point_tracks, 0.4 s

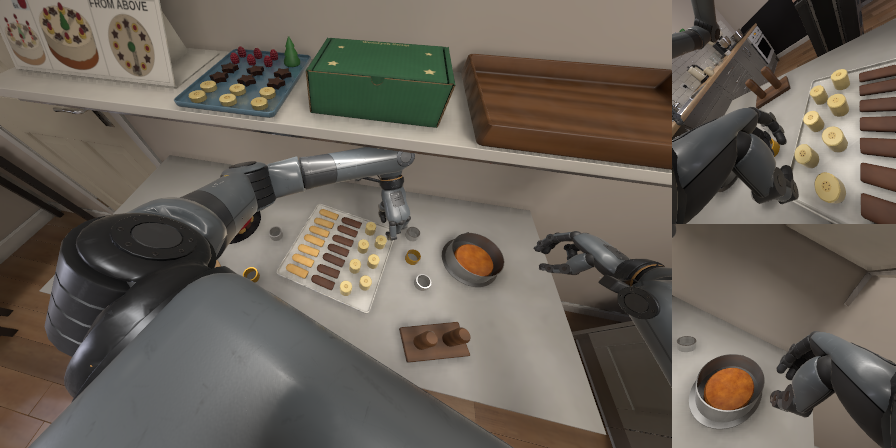R 496 79 531, -18 35 92, 26 -89 39, 27, tips 16 25 124, 25 68 124, 6 69 124, -13 40 67. L 156 13 689, 1 55 84, -33 -79 52, 18, tips 17 -22 107, 26 -71 109, 6 -44 75, -13 -41 67. Base. Head 30 56. Camera 659, 0 -56 -83
0: (610.7, 243.0, 0.420)
1: (545.4, 265.9, 0.522)
2: (543.4, 247.4, 0.540)
3: (0.016, 0.025, 0.124)
4: (0.025, 0.068, 0.124)
5: (0.006, 0.069, 0.124)
6: (-0.013, 0.040, 0.067)
10: (394.2, 203.0, 0.589)
11: (383.1, 222.3, 0.699)
12: (388.6, 232.3, 0.679)
13: (0.017, -0.022, 0.107)
14: (0.026, -0.071, 0.109)
15: (0.006, -0.044, 0.075)
16: (-0.013, -0.041, 0.067)
base: (0.000, 0.000, 0.000)
head: (0.525, 0.976)

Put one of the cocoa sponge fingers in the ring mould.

0: (610.8, 243.1, 0.420)
1: (545.5, 266.2, 0.522)
2: (543.4, 247.3, 0.540)
3: (0.016, 0.025, 0.123)
4: (0.025, 0.069, 0.124)
6: (-0.013, 0.040, 0.066)
10: (365.2, 201.5, 0.618)
11: (361.0, 219.6, 0.730)
12: (361.1, 229.8, 0.709)
15: (0.006, -0.043, 0.074)
